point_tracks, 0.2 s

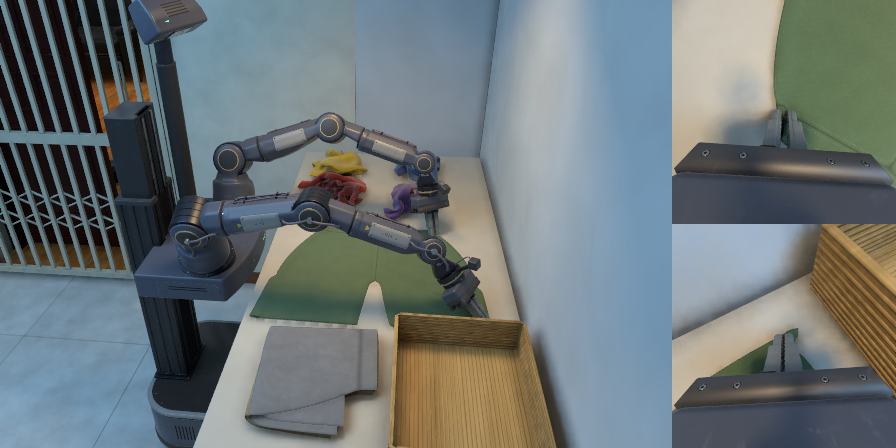R 376 242 1429, 61 79 4, -53 44 -72, 3. L 310 24 1789, 16 96 22, -92 22 -33, 7. Base. Camera 973, -1 -85 -52
0: (454.4, 281.2, 1.424)
1: (484.3, 315.8, 1.437)
2: (481.4, 320.8, 1.420)
10: (427.9, 193.8, 1.763)
11: (428.8, 231.5, 1.785)
12: (436.1, 229.5, 1.794)
base: (0.000, 0.000, 0.000)

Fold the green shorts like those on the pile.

0: (454.7, 281.6, 1.428)
1: (484.2, 316.4, 1.441)
2: (481.5, 320.9, 1.426)
10: (426.8, 195.0, 1.764)
11: (428.0, 232.6, 1.786)
12: (434.0, 231.0, 1.794)
